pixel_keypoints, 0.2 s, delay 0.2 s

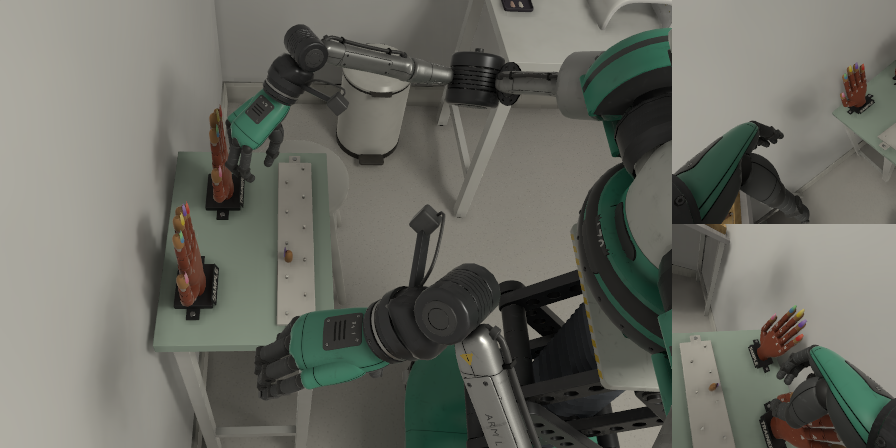R -133 -98 1059, -10 56 82, -74 51 -43, 28, tips 15 25 124, 24 69 125, 6 68 125, -10 40 66, -21 39 60. L -15 156 683, -7 57 82, 100 8 3, 96, tips 15 12 123, 21 -106 124, 4 -106 125, -13 -107 122, -28 -104 102. Base. Camera 1023, 7 -57 -82

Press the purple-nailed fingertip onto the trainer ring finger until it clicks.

R438390520445447518430471516t500500500i500500500m500500500r500500500l500501499 L492636500 B500500500
